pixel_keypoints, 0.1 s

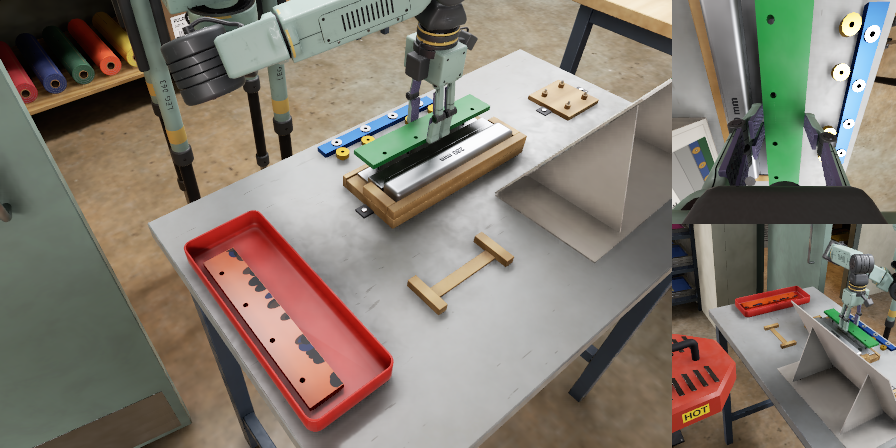R 156 -178 884, 1 69 72, -60 -57 56, 50. Base. Camera 603, -1 -69 -73

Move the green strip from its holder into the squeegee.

R591246509594353512571329505
